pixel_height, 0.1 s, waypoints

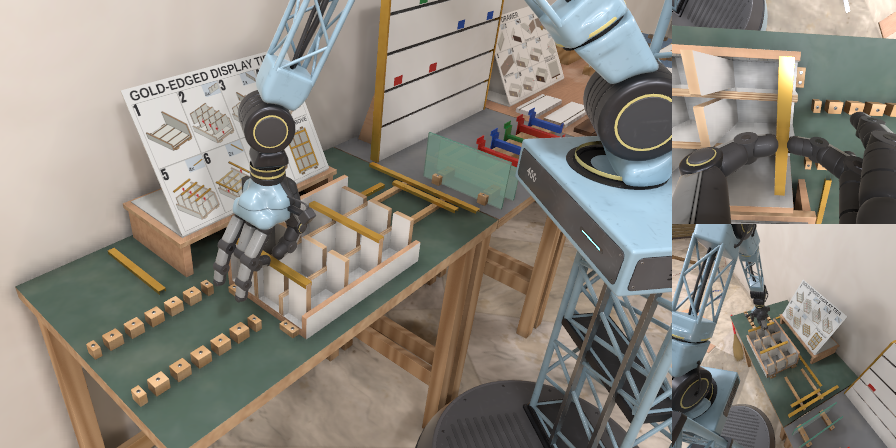R -101 659 880, 0 100 0, -68 0 -73, 10, tips 0 -19 157, 30 95 176, 0 14 159, -30 95 176. Base. Camera 768, 2 55 84, 100 -3 0

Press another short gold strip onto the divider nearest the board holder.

R270260109500500500519t500491500i500519490m500511501r500519490 B500500500
